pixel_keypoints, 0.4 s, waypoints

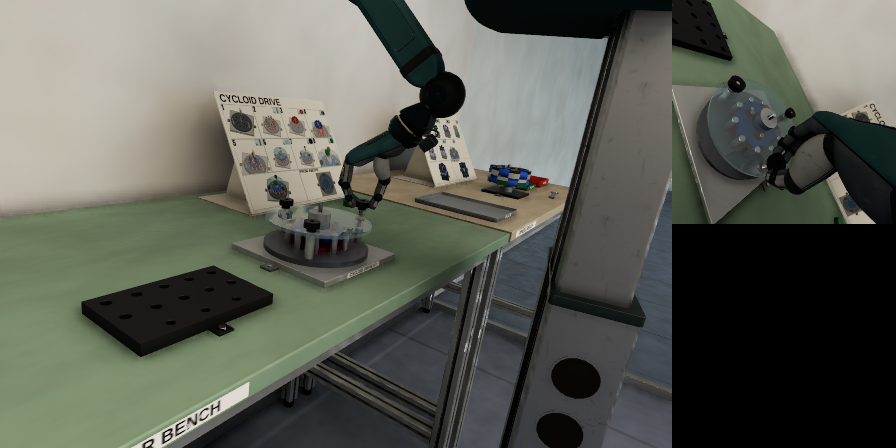R 49 -45 876, -8 90 44, -97 -17 17, 19, tips 16 27 124, 24 62 126, 7 60 125. Base. Camera 297, 12 -95 -27

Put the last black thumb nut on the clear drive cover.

R529382506529475508517472505t501513497i499493498m500494498 B500500500
